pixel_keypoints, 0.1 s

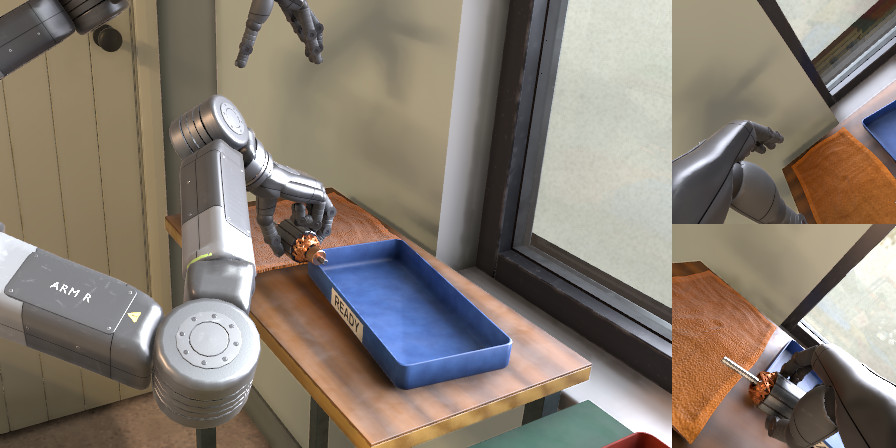R -56 23 1069, 8 87 48, 82 -33 46, 39, tips 15 22 124, 24 76 125, 6 76 125, -10 43 56, -22 41 51. L -83 -244 1141, -4 91 41, -90 14 -41, 96, tips 15 12 123, 21 -106 124, 4 -106 125, -13 -107 122, -28 -104 102. Camera 534, 4 -91 -41

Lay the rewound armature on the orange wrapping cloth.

R440384545437506547463491539t503532489i499483496m500484495r500499500l500500500 L444132501406254500479247500
